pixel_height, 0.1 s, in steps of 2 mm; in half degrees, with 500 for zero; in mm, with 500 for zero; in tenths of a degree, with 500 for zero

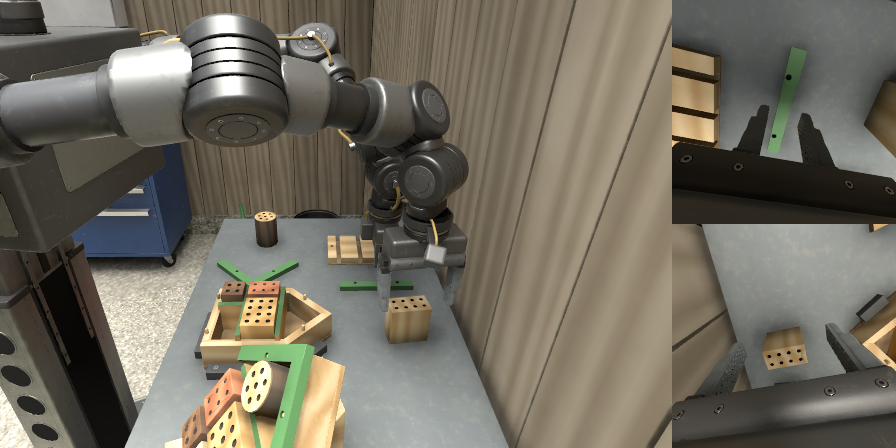R 132 410 507, 1 100 0, -99 0 -16, 95. L 100 491 705, 0 100 0, 4 0 -100, 36. Base. Camera 1392, 1 48 88, 100 -1 0

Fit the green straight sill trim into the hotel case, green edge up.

R416298491 L378276439 B500500500
